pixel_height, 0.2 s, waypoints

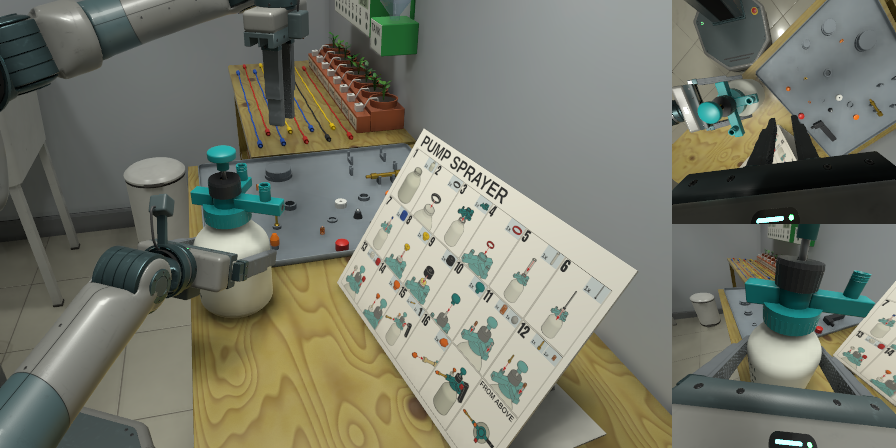R -167 500 755, 28 42 86, 95 0 -31, 117. L -88 311 868, 0 100 -1, 33 1 94, 28. Base. Camera 593, 0 51 86, 100 0 0

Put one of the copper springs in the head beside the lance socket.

R232250094500500500490 L304126242501477499498 B500500500
